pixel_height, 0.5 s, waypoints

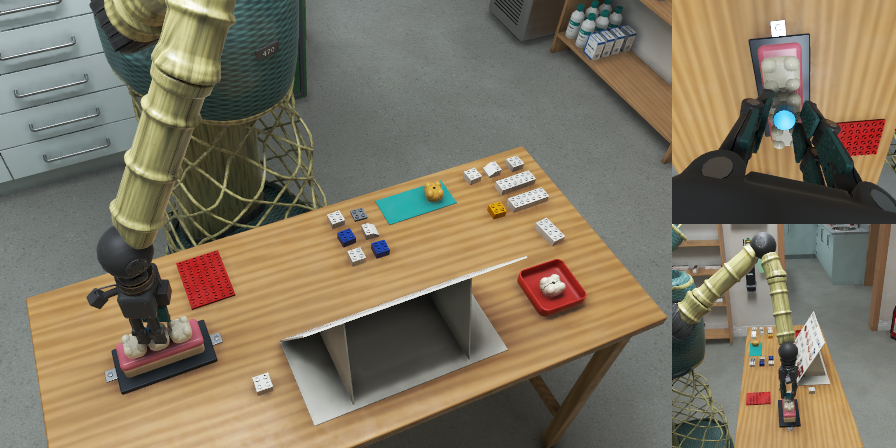R -324 1082 644, -1 100 0, -2 0 100, 35. Base. Camera 1204, 1 77 64, 100 -1 0

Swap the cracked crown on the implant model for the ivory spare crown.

R152324123501374499500 B501500500
